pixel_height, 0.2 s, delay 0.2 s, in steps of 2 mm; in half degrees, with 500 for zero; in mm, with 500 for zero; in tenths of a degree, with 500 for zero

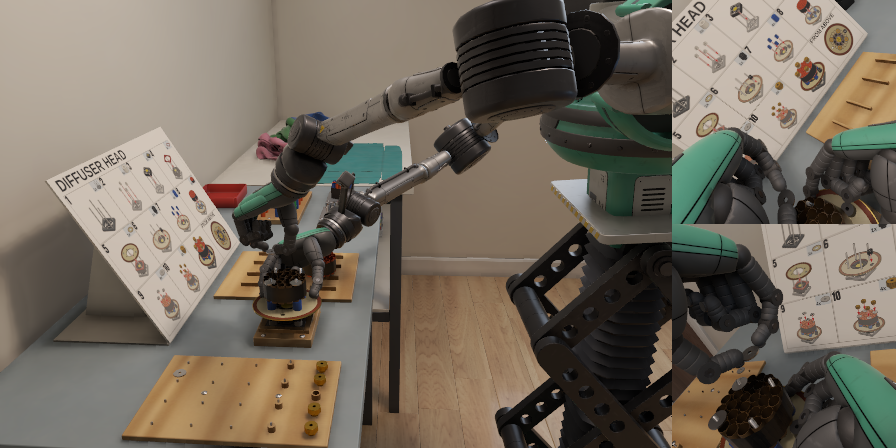R -86 417 843, -8 51 -86, -100 -1 9, 44, tips 17 6 125, 16 88 126, 6 44 72, -10 41 64, -21 39 58. L -112 352 836, 0 100 0, 87 0 -49, 5, tips 17 -32 107, 18 -60 108, 7 -45 64, -10 -42 58, -22 -41 52. Base. Camera 1296, -1 34 94, 100 2 0

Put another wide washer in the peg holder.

R288290439500500500499t498500500i499500500m500500500r500500499l500500500 L235271476500477500495t500497498i501505498m500500500r500500500l500500501 B500500500
